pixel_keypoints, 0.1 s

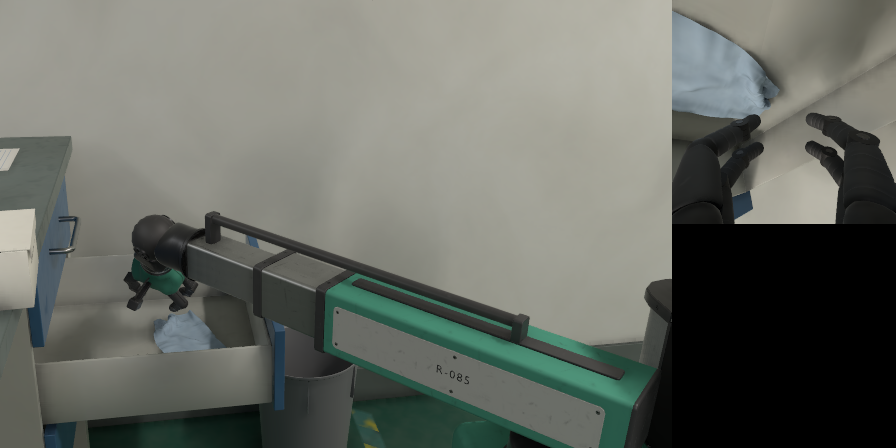R -328 126 1465, -15 43 89, -90 -43 5, 50, tips 18 -33 147, 18 33 147, -18 33 146, -18 -33 146. Camera 1180, 4 -93 -38

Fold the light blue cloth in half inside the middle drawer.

R312557494341597498305573500t500501500i500500500m500500500r500501500
